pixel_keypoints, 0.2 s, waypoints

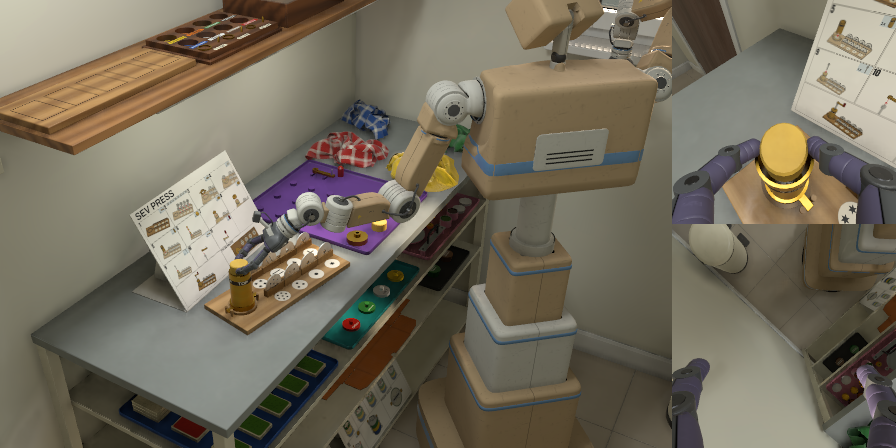R 876 -391 2422, 1 85 53, -98 11 -16, 126, tips 0 -74 146, 0 74 147. L -247 102 1969, -77 60 23, -16 -52 84, 38, tips 0 27 146, 0 -27 147. Base. Camera 1285, 0 -85 -53

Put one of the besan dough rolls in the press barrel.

R780261500 L439520502404554499405568505t500496499i500506499 B500500500
